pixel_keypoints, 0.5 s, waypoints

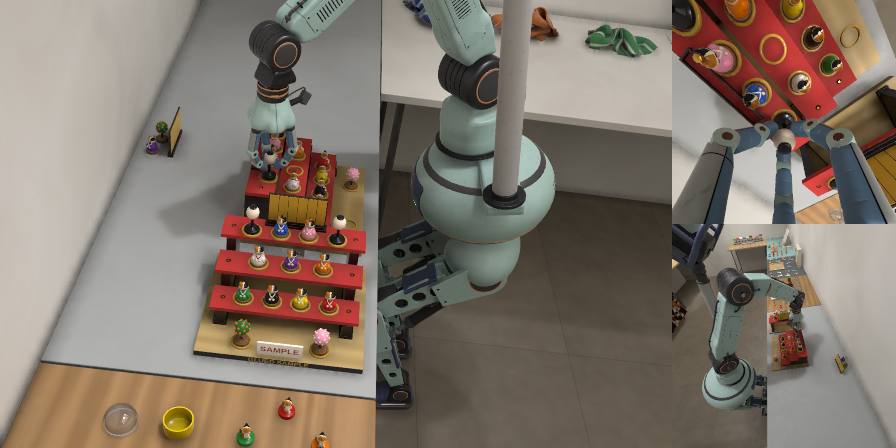R -134 -126 1556, -10 77 63, 29 63 -72, 16, tips 0 -16 146, 14 8 146, -13 7 145. Base. Camera 1808, 11 -77 -63

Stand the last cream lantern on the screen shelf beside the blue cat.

R435328500430395502436414498t500494501i505503500m495503500 B500500500
